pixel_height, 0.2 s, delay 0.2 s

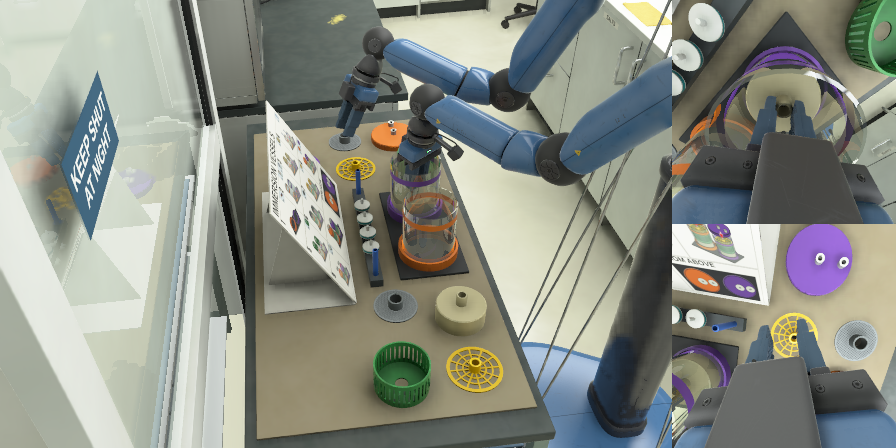R -20 877 1418, -38 91 -16, -42 -2 91, 32. L 140 930 1253, -8 99 9, 75 0 66, 21. Base. Camera 1026, -3 64 77, 100 5 0

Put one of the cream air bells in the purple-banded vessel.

R345127149 L414183087500500500479 B500500500
